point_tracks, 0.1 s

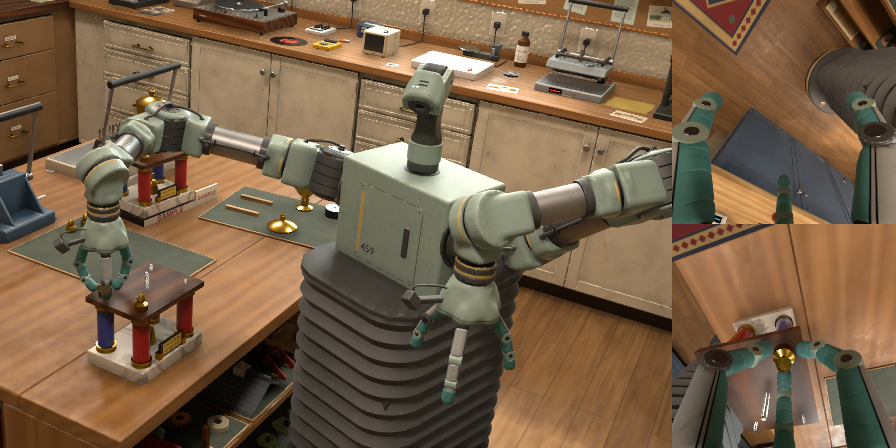R -443 121 1693, -9 90 42, -29 -42 86, 33, tips 0 -24 147, 21 12 147, -21 13 147. L 182 210 1315, -9 91 42, -68 -36 64, 142, tips 0 82 147, 71 -41 147, -71 -41 147. Base. Camera 1019, 9 -91 -41
0: (103.0, 229.4, 1.643)
1: (105.1, 292.5, 1.670)
2: (103.3, 279.2, 1.715)
3: (0.000, -0.024, 0.147)
4: (0.021, 0.012, 0.147)
5: (-0.021, 0.013, 0.147)
10: (469.6, 293.7, 1.265)
11: (416.9, 339.7, 1.366)
12: (500.8, 389.9, 1.263)
13: (0.000, 0.082, 0.147)
14: (0.071, -0.041, 0.147)
15: (-0.071, -0.041, 0.147)
base: (0.000, 0.000, 0.000)

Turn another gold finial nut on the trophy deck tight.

0: (102.8, 230.4, 1.644)
1: (113.6, 291.2, 1.682)
2: (94.9, 282.3, 1.706)
3: (0.000, -0.024, 0.146)
4: (0.020, 0.012, 0.146)
5: (-0.020, 0.012, 0.147)
10: (469.5, 293.6, 1.265)
11: (416.9, 339.6, 1.367)
12: (500.8, 389.8, 1.263)
